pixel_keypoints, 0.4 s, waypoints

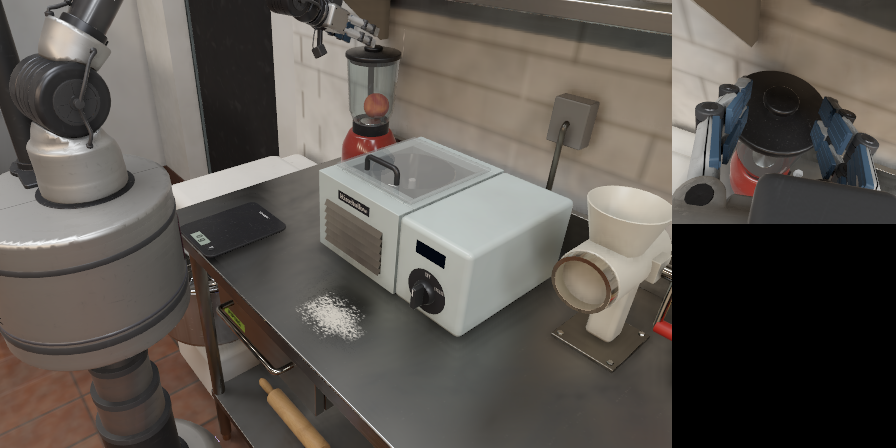R 57 -474 1295, 62 1 79, 73 35 -58, 70. Camera 687, 0 -85 -52

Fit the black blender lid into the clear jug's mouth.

R466190451485211455514219453
